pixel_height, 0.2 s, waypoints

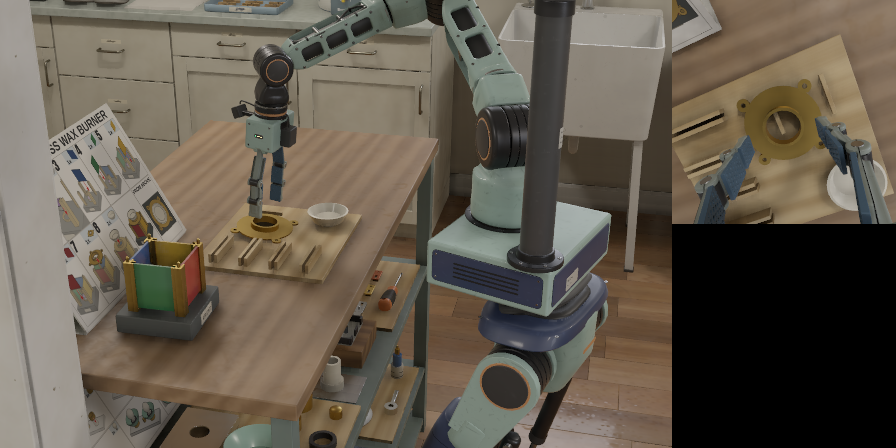R -150 806 1863, -9 100 3, 39 1 92, 80. Base. Camera 882, -1 42 91, 100 1 0

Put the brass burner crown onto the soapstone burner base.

R265200074500500500500 B500500500
